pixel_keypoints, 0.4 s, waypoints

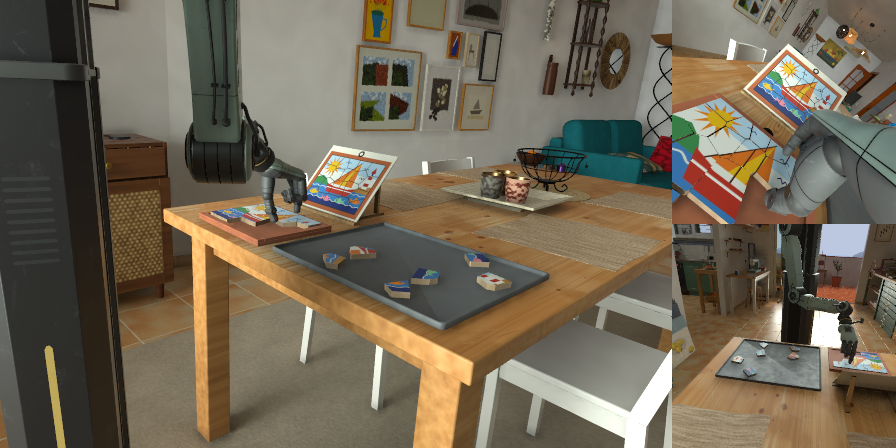R -132 -33 1288, 6 92 39, 68 -32 66, 38, tips 19 17 149, 19 96 150, 8 53 89, -13 49 79. Base. Camera 371, 5 -96 -27

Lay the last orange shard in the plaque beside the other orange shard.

R490412413479489411504484402t500497500i500503500m500500500r500500501 B500500500
